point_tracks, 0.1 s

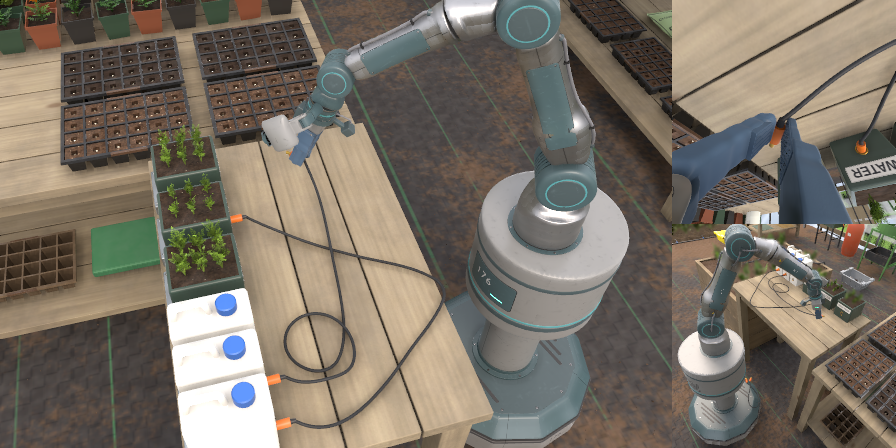R -86 -150 1483, -36 60 71, -42 57 -70, 12. Base. Camera 1973, 0 -65 -76
0: (315.1, 118.5, 1.398)
1: (300.3, 153.0, 1.494)
2: (293.7, 160.1, 1.472)
base: (0.000, 0.000, 0.000)

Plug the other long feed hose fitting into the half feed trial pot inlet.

0: (298.8, 113.6, 1.410)
1: (285.9, 152.5, 1.498)
2: (283.7, 157.6, 1.483)
